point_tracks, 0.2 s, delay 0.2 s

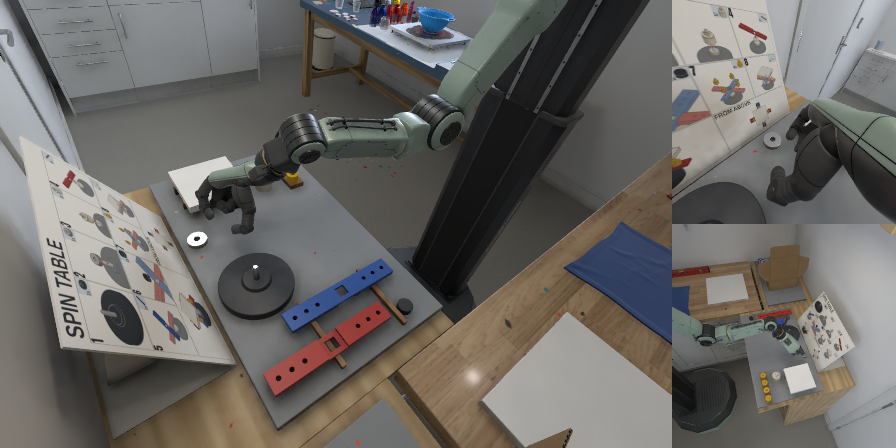R -239 2 705, -29 87 40, -86 -42 30, 33, tips 21 21 133, 21 93 135, 8 52 89, -13 48 80. Base. Camera 606, 11 -69 -71
0: (231.2, 170.9, 0.657)
1: (231.4, 229.2, 0.697)
2: (212.5, 218.7, 0.713)
3: (0.021, 0.021, 0.133)
4: (0.021, 0.093, 0.135)
5: (0.008, 0.052, 0.089)
6: (-0.013, 0.048, 0.080)
base: (0.000, 0.000, 0.000)

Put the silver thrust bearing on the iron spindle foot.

0: (219.6, 171.0, 0.674)
1: (220.5, 227.4, 0.716)
2: (202.7, 216.8, 0.732)
3: (0.021, 0.020, 0.133)
